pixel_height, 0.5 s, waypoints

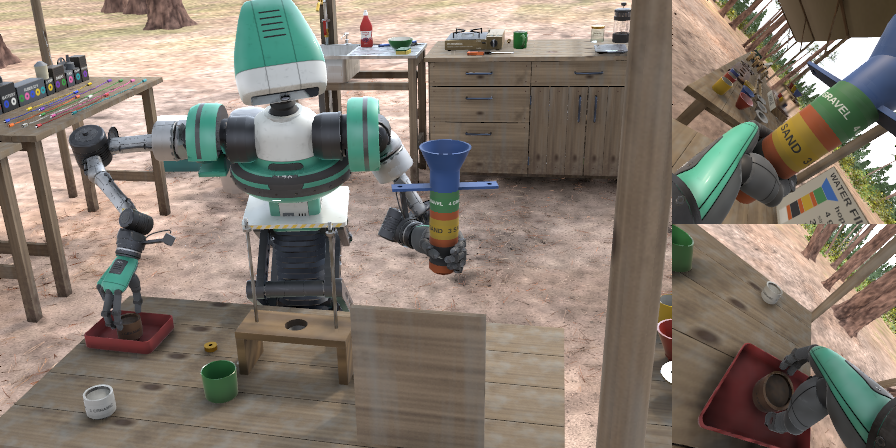R -537 861 1626, 0 100 0, -39 0 -92, 66, tips 15 7 125, 24 88 125, 6 87 125, -10 41 57, -22 41 52. L 182 658 1436, -7 0 -100, -100 0 7, 15, tips 15 -26 122, 22 -62 123, 4 -51 123, -12 -56 120, -27 -70 108. Base. Camera 921, -2 37 93, 100 6 0

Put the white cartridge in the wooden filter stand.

R117299125500494500519t500490500i500509500m500510500r500499506l501498507 L445252265501500500485t502475493i500508498m500501500r501503499l501502500 B500500500
